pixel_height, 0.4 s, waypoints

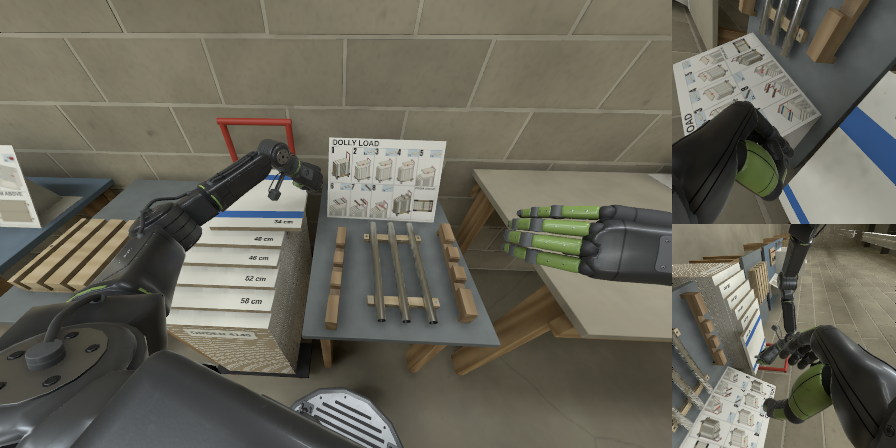R 281 249 200, -19 63 75, -98 -17 -11, 57, tips 15 11 124, 21 83 125, 3 82 126, -12 82 122, -28 84 110. L -96 477 628, -18 80 57, -97 -24 3, 0, tips 21 -44 80, 18 -47 124, 6 -43 75, -10 -40 66, -23 -39 60. Base. Head 21 46. Camera 633, 0 72 70, 100 0 0

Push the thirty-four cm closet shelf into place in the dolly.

R533244385500500500501t500500500m500500500r500500500l500499500 L311198115500501501500t500500500i500499501m500500500r500500500l500500500
